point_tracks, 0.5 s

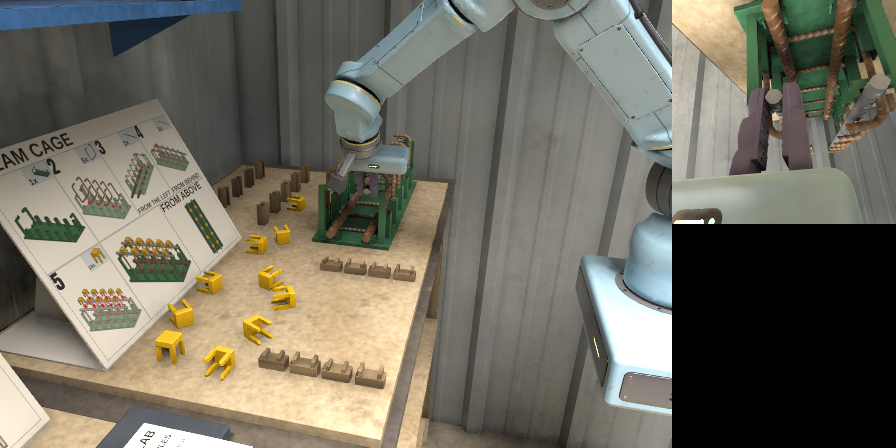R 51 -64 997, 9 71 70, -96 -11 24, 11. Base. Camera 468, 0 -92 -39
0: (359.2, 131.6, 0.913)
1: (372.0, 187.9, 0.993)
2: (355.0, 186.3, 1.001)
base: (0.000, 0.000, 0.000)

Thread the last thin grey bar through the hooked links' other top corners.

0: (359.8, 131.3, 0.919)
1: (375.4, 187.5, 0.998)
2: (353.0, 185.4, 1.008)
